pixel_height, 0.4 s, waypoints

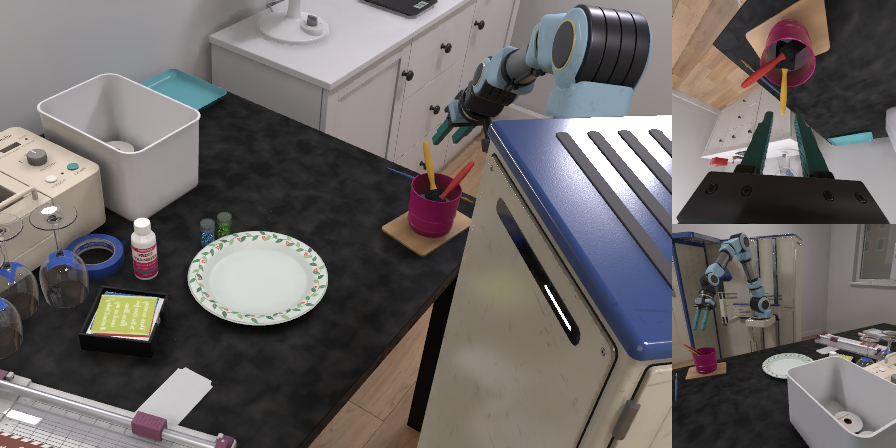R 288 808 1332, -16 82 55, -96 -1 -26, 31. Camera 1032, 5 62 79, 100 -8 0

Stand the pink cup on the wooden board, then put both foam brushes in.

R454126263490500497500
